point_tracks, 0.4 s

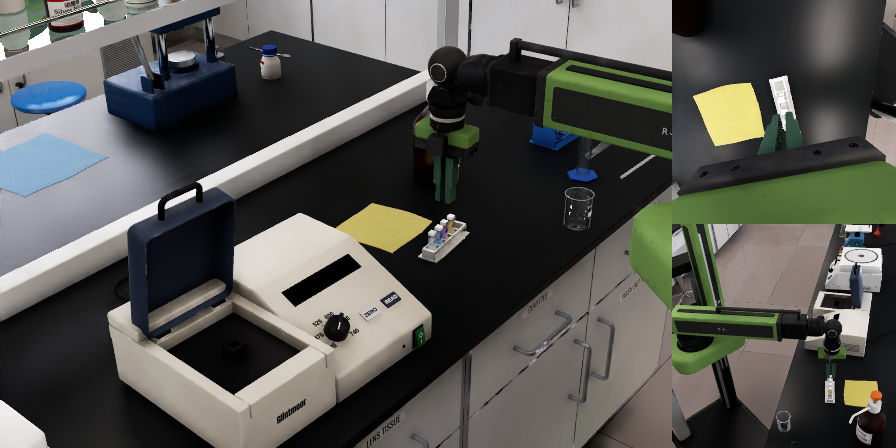R 208 -56 1878, 3 86 50, 83 26 -50, 9. Camera 1813, -3 -86 -50
0: (445.9, 135.9, 1.818)
1: (438.0, 191.5, 1.885)
2: (451.2, 195.2, 1.871)

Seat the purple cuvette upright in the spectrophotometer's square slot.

0: (445.0, 136.3, 1.817)
1: (431.8, 190.5, 1.890)
2: (455.7, 197.1, 1.864)
